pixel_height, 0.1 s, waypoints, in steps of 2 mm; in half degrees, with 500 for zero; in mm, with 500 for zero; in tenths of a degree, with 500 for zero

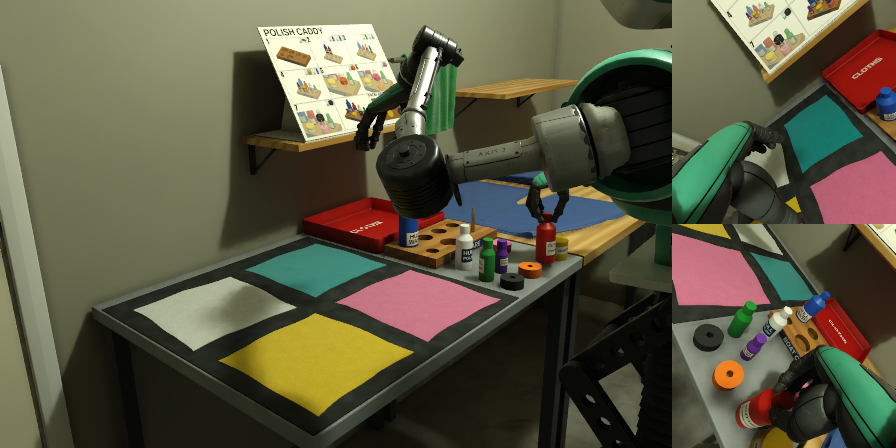R 487 442 1391, 1 100 0, -97 0 23, 15, tips 15 31 124, 21 60 126, 3 61 126, -12 55 122, -27 56 109. L 107 229 1217, 0 100 0, 74 0 -67, 96, tips 15 12 123, 21 -106 124, 4 -106 125, -13 -107 122, -28 -104 102. Base. Camera 1365, -1 30 95, 100 3 0

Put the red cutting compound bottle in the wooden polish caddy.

R545204476500500501486t501512497i499494498m501494497r500500500l500501500 L392146568500500500500 B500500500
